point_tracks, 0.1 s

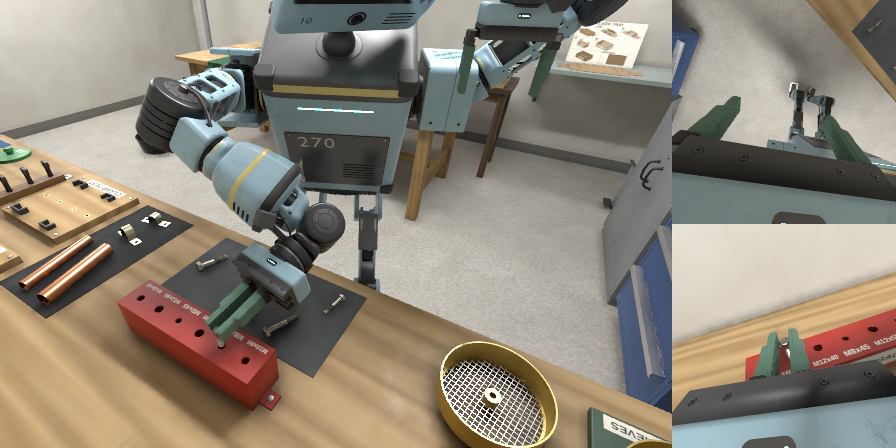R -157 138 483, -63 62 -47, -77 -39 51, 14. L 275 -232 600, -2 82 58, -100 -7 5, 110. Base. Camera 504, 2 -82 -58
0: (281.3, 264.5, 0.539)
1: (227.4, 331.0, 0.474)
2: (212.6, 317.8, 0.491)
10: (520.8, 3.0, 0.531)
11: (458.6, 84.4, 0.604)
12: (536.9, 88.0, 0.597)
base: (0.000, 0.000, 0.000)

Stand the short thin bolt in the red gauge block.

0: (281.7, 269.4, 0.545)
1: (225.4, 332.9, 0.483)
2: (216.7, 325.1, 0.494)
